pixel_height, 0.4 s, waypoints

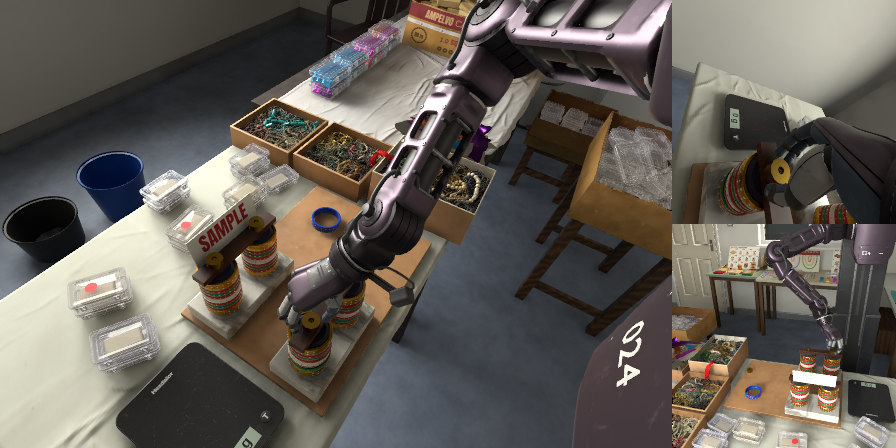R 4 520 283, 0 100 0, -96 0 -29, 31, tips 11 18 104, 20 61 106, 5 61 105, -9 36 47, -19 35 43. Base. Camera 693, 6 73 68, 100 -8 0

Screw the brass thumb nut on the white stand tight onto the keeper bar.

R310319174500406501502t501499500i500501499m501501500r500498505l501497505 B500500500
